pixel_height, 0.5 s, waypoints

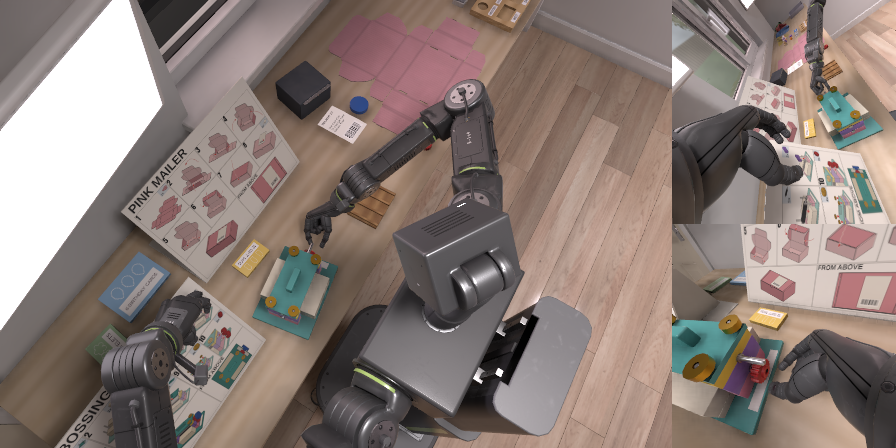R -25 1128 419, -9 65 -76, -88 30 36, 10, tips 12 23 105, 12 56 106, 6 36 62, -8 34 55, -18 33 50. L -227 854 161, 0 100 0, -17 0 -99, 40, tips 12 -13 104, 20 -66 105, 6 -66 105, -8 -34 55, -18 -33 50. Base. Camera 1178, 2 92 38, 100 -2 0

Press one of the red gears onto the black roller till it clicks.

R315243044500501500501t500500500i500500500m500500500r500500500l500500500 L199322321501502500499t500498500i500501500m500501500r500500500l500500500 B500500500
